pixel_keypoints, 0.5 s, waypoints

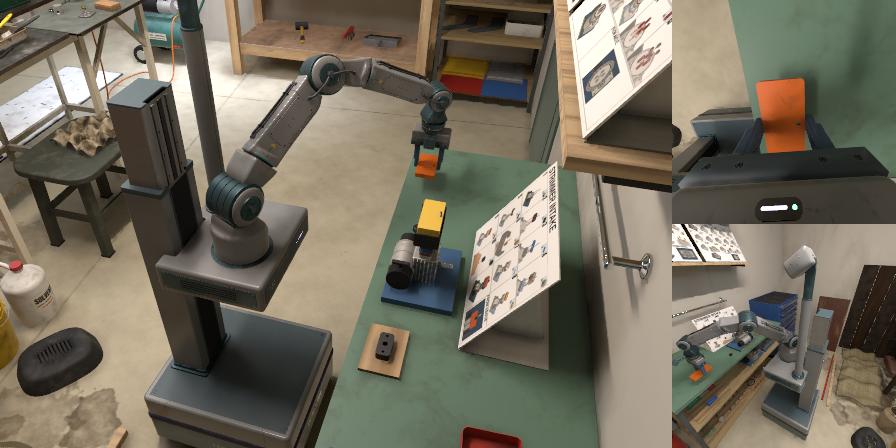R 280 -185 1677, -1 77 64, 96 19 -21, 58. Base. Camera 987, 0 -77 -63

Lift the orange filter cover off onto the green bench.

R593380521577427519599432520 B500500500
